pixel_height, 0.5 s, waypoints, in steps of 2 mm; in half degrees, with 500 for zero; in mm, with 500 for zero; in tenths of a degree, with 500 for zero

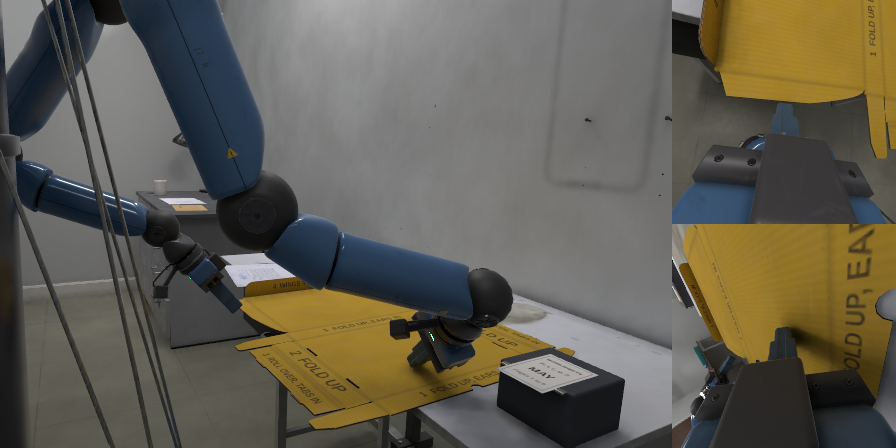R 153 347 791, -23 70 68, 37 71 -60, 0. L -205 345 1024, 62 75 22, 44 -9 -90, 0. Base. Camera 1087, 1 15 99, 100 -4 0

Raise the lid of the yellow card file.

R416364364499500500500 L229313361501500499500 B500500500
